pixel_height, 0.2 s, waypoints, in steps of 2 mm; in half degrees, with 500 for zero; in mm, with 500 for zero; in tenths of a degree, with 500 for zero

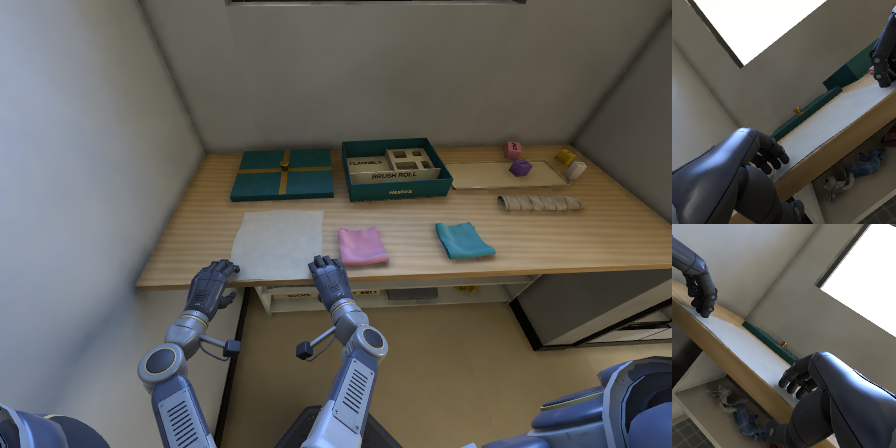R -47 580 334, -25 77 59, -30 -64 71, 44, tips 15 18 124, 21 77 126, 4 77 125, -12 75 122, -27 78 110. L -264 580 325, 6 76 64, -6 65 -76, 49, tips 15 -14 125, 21 -77 125, 4 -78 125, -12 -77 121, -28 -79 109. Base. Camera 1414, 0 74 67, 100 0 0

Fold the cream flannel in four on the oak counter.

R316278418500500500494t500503500i500498500m500499500r500496500l500495500 L232282418500500500492t500496500i500505500m500505500r500505500l500505500 B500500500
